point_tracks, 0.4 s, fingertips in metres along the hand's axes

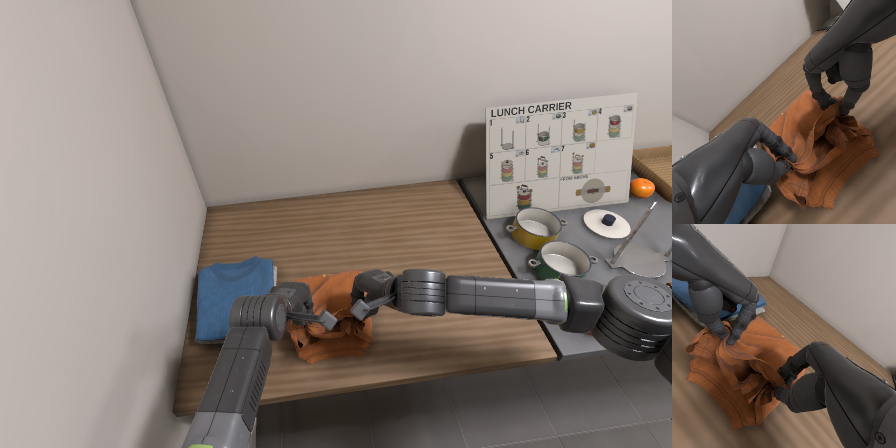R 56 182 810, -14 72 68, -41 -67 62, 3, tips 15 39 124, 23 56 126, 6 58 124, -10 42 56, -22 42 51. L -65 198 799, 12 67 73, -14 74 -66, 0, tips 11 -45 123, 25 -49 125, 6 -62 123, -11 -43 56, -22 -41 51. Base. Camera 764, -4 -72 -69
0: (373.6, 274.1, 0.728)
1: (364.1, 314.5, 0.803)
2: (359.2, 305.7, 0.817)
3 thumb: (0.015, 0.039, 0.124)
4 index: (0.023, 0.056, 0.126)
5 middle: (0.006, 0.058, 0.124)
6 ring: (-0.010, 0.042, 0.056)
7 little: (-0.022, 0.042, 0.051)
10: (291.7, 286.8, 0.712)
11: (302.4, 323.3, 0.793)
12: (304.3, 314.6, 0.806)
13 thumb: (0.011, -0.045, 0.123)
14 index: (0.025, -0.049, 0.125)
15 middle: (0.006, -0.062, 0.123)
16 ring: (-0.011, -0.043, 0.056)
17 little: (-0.022, -0.041, 0.051)
base: (0.000, 0.000, 0.000)

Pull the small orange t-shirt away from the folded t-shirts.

0: (370.2, 274.8, 0.747)
1: (360.9, 313.6, 0.822)
2: (356.8, 306.0, 0.835)
3 thumb: (0.017, 0.060, 0.116)
4 index: (0.021, 0.044, 0.122)
5 middle: (0.005, 0.052, 0.122)
6 ring: (-0.010, 0.043, 0.056)
7 little: (-0.022, 0.041, 0.051)
10: (294.1, 286.6, 0.732)
11: (304.3, 322.2, 0.813)
12: (306.2, 313.7, 0.826)
13 thumb: (0.018, -0.063, 0.116)
14 index: (0.021, -0.038, 0.120)
15 middle: (0.005, -0.057, 0.122)
16 ring: (-0.011, -0.043, 0.055)
